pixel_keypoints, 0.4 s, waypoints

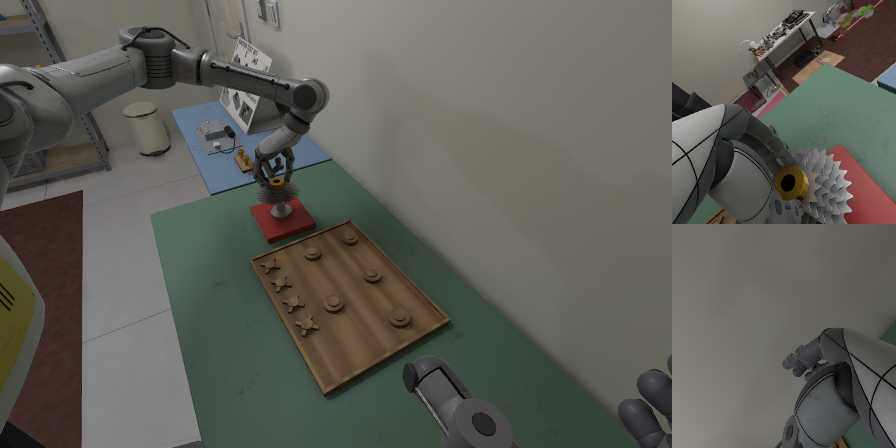R 97 65 145, -11 -61 78, 95 15 26, 104, tips 9 -10 133, 25 112 135, 7 113 135, -11 113 131. L -155 -117 948, 3 77 64, 92 -27 28, 35, tips 14 -24 134, 25 -75 136, 5 -76 136, -11 -46 60. Base. Camera 654, -3 -77 -64

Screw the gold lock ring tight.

R954978501605732500848750500 L433368499446422516433441483t499505500i499492499m501493499r500501506 B500500500
